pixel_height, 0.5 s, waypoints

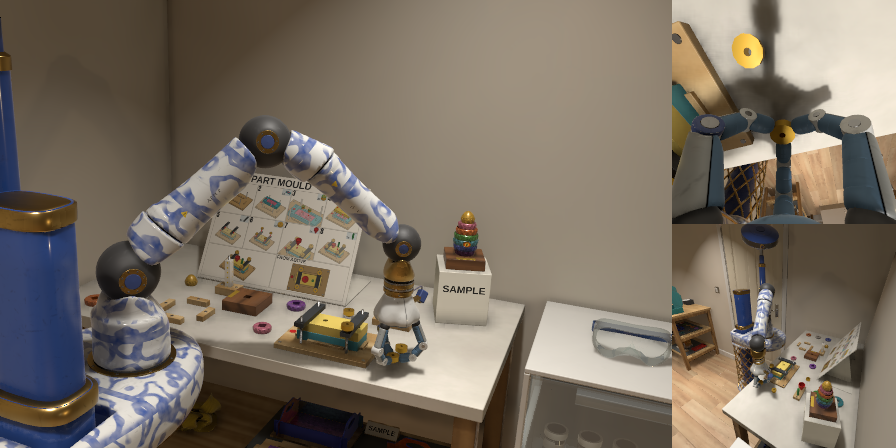R 144 687 1324, 0 100 1, 35 0 -94, 22, tips 0 -20 132, 15 9 132, -17 9 132. Base. Camera 708, 1 29 96, 100 -4 0

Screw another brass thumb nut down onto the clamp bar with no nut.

R362327089511499452485t500504498i494497496m506497497 B500500500
